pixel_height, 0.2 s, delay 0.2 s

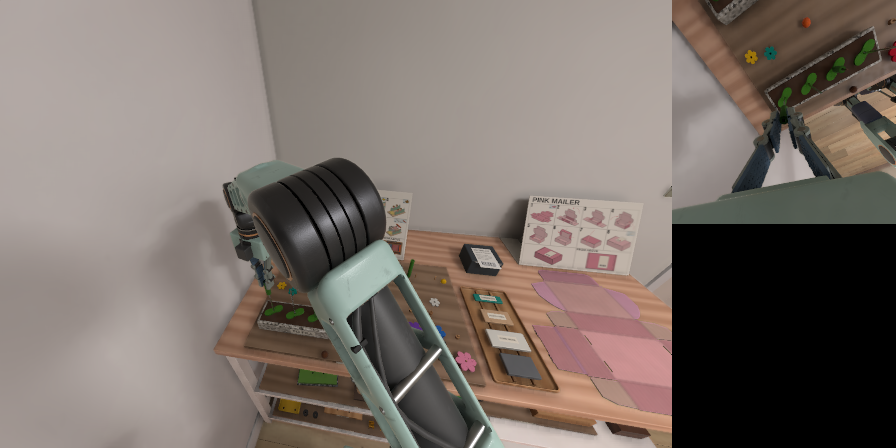R -204 511 435, -1 100 0, 92 1 -40, 13. Base. Camera 720, 0 58 82, 100 0 0

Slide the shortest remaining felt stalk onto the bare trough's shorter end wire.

R265281202500500500496
